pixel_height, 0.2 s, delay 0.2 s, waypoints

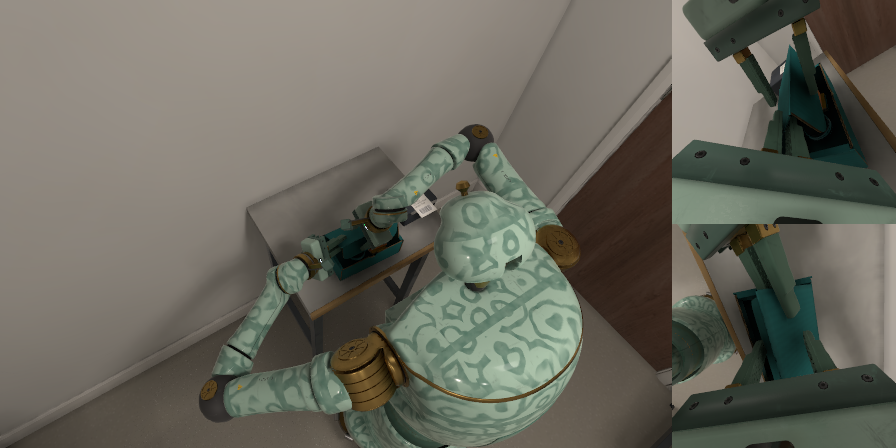R 92 945 550, -25 95 18, -46 -28 84, 53. L 43 950 539, 68 27 68, 25 79 -56, 7. Base. Camera 1076, 2 85 53, 100 -3 0

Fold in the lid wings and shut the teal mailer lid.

R359241111508500505499 L343245113521506511499 B500500500
